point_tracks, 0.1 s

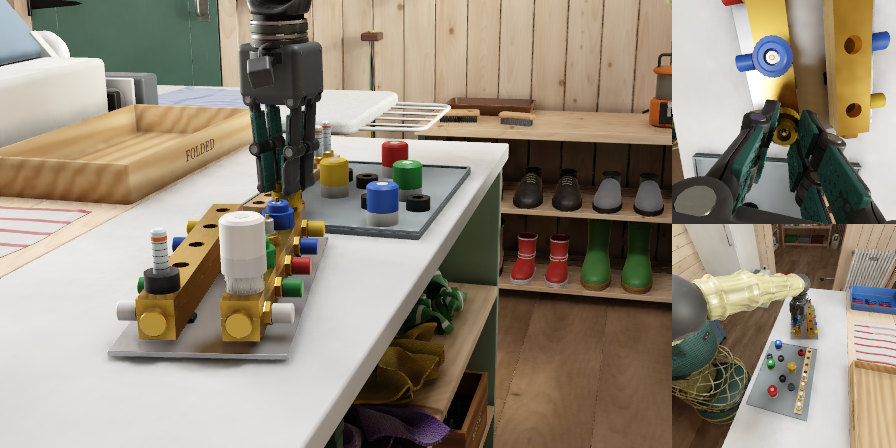R -57 -57 1094, 3 96 28, -86 -12 50, 20. Camera 350, -2 -96 -28
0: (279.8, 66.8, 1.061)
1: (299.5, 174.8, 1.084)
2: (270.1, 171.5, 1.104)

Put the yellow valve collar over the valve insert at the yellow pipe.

0: (280.0, 69.4, 1.062)
1: (291.5, 176.5, 1.090)
2: (278.1, 174.5, 1.101)
